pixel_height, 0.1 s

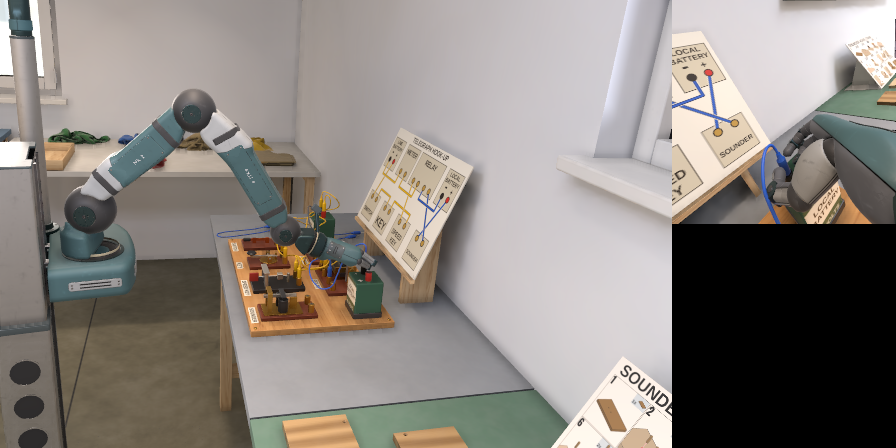R 123 602 1441, 60 49 63, 73 1 -69, 11, tips 18 29 107, 17 66 108, 6 43 73. Base. Camera 755, 2 33 94, 100 -7 0

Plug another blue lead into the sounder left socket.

R362254173500501500499t500500500i500500500m500500500 B500500500
